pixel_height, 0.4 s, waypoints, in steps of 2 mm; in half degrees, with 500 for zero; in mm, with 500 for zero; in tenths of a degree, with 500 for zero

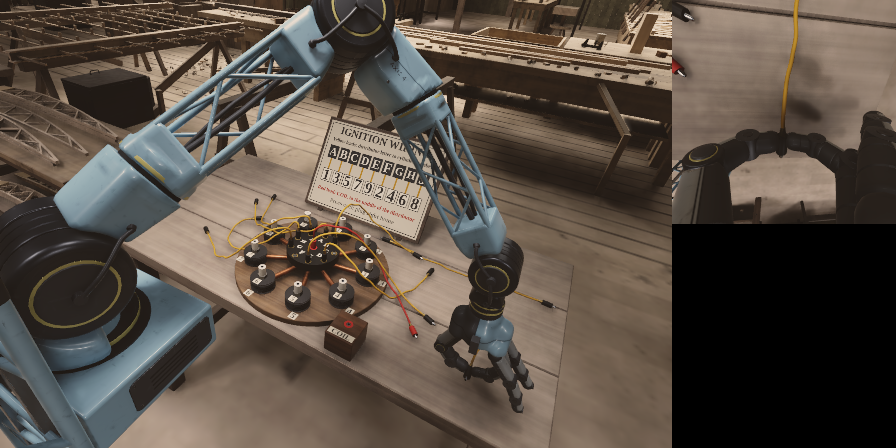R 325 703 506, 7 100 -6, 86 -9 -50, 5, tips 0 -17 156, 30 109 170, 0 12 159, -30 100 174. Base. Camera 1621, 3 56 83, 100 -6 0

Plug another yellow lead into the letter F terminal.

R490332503500500500495t500514492i500499500m500475483r500495502 B500500500
